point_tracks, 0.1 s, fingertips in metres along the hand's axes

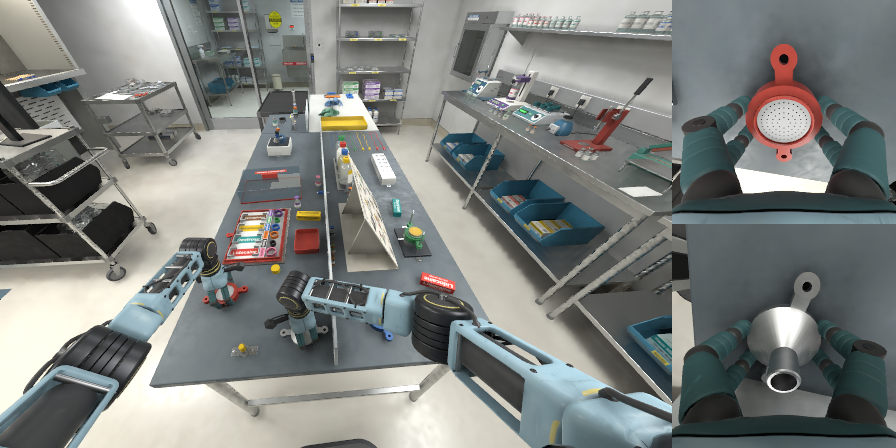R -93 315 667, 0 74 67, -40 -62 68, 65, tips 19 -40 131, 19 41 131, -19 40 131, -19 -40 131. L -369 231 752, -1 74 68, 32 64 -69, 64, tips 19 40 131, 19 -40 131, -19 -40 131, -19 40 131. Base. Camera 698, 0 -74 -68
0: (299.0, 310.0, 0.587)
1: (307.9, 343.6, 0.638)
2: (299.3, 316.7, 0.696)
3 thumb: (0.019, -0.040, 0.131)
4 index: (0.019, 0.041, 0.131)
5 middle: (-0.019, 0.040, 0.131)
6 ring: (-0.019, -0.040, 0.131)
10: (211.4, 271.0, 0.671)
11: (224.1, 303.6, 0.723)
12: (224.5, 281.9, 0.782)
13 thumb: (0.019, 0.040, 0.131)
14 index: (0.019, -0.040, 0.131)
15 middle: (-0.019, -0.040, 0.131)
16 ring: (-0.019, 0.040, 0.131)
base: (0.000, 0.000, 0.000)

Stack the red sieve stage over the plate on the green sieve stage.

0: (298.7, 308.8, 0.582)
1: (306.9, 340.2, 0.639)
2: (299.7, 317.8, 0.687)
3 thumb: (0.018, -0.028, 0.130)
4 index: (0.019, 0.018, 0.128)
5 middle: (-0.019, 0.017, 0.128)
6 ring: (-0.019, -0.016, 0.128)
10: (210.7, 270.2, 0.668)
11: (223.5, 301.0, 0.725)
12: (223.9, 283.0, 0.773)
13 thumb: (0.018, 0.027, 0.130)
14 index: (0.019, -0.018, 0.128)
15 middle: (-0.019, -0.018, 0.128)
16 ring: (-0.019, 0.018, 0.128)
